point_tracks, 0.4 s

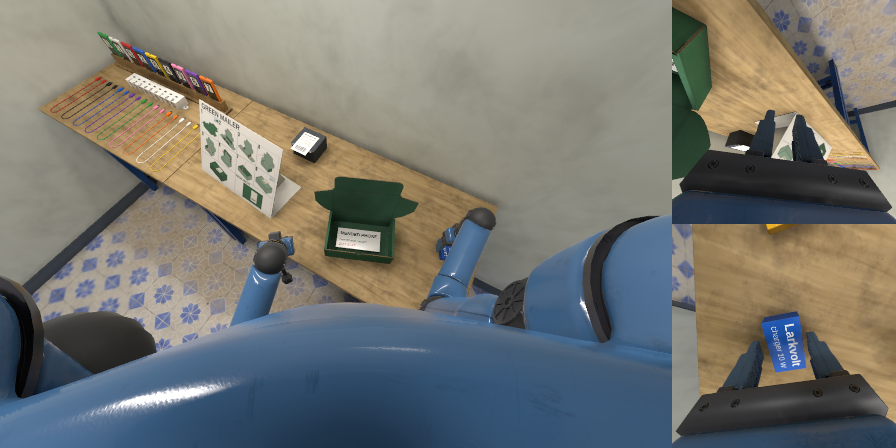R 416 89 902, 0 45 90, -100 -5 3, 62. L -182 58 807, -11 -12 99, -98 17 -8, 27. Base. Camera 879, 0 -44 -90
0: (462.4, 233.8, 0.794)
1: (458.4, 247.5, 0.901)
2: (436.1, 246.3, 0.903)
10: (275.3, 248.7, 0.688)
11: (273.1, 241.7, 0.805)
12: (287.3, 239.3, 0.809)
base: (0.000, 0.000, 0.000)

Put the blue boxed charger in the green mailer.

0: (460.8, 235.6, 0.804)
1: (456.3, 248.7, 0.911)
2: (435.6, 247.6, 0.913)
10: (275.2, 248.8, 0.688)
11: (273.1, 241.8, 0.805)
12: (287.2, 239.3, 0.809)
